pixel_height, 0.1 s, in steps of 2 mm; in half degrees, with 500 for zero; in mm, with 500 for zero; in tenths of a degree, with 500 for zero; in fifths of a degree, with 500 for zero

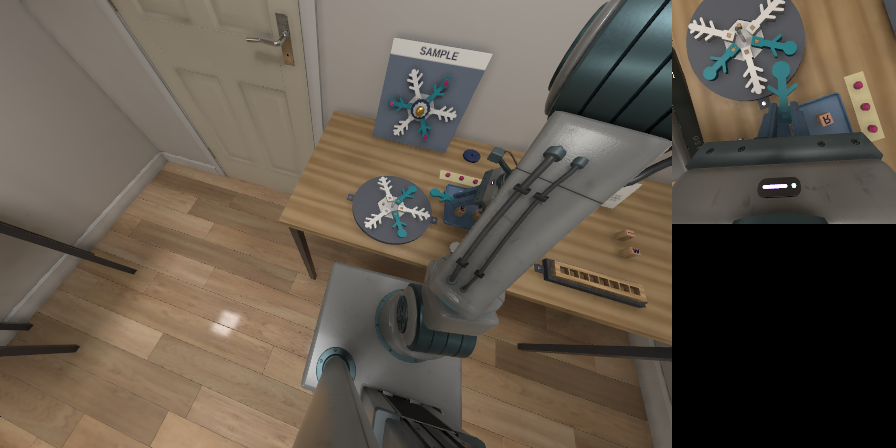R 340 529 345, -44 86 27, 52 0 85, 17. Base. Head 14 63. Camera 1408, 0 89 45, 100 0 0

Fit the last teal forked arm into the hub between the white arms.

R436196439500493501483 B500500500
